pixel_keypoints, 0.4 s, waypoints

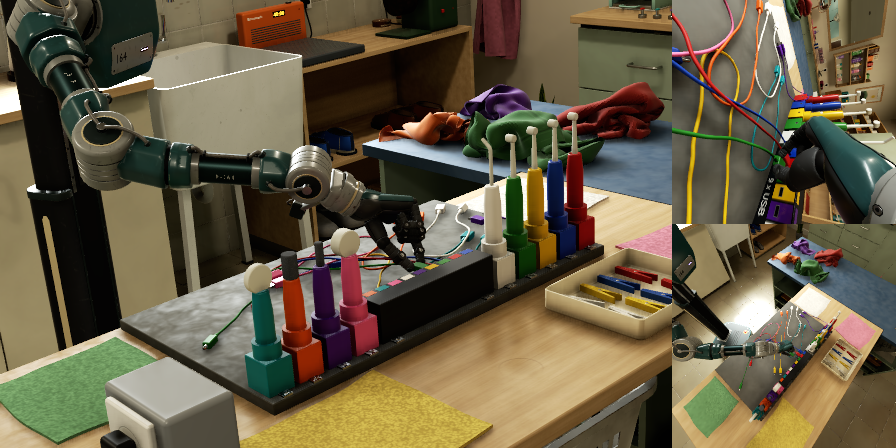R 125 58 1696, 51 86 -10, 72 -36 59, 4, tips 15 33 124, 16 58 125, 7 45 63, -10 42 56, -22 42 51. Base. Camera 710, -8 -94 -34

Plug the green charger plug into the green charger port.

R540461500573560501581553499t504529488i505473487m500499501r500499501l501500500
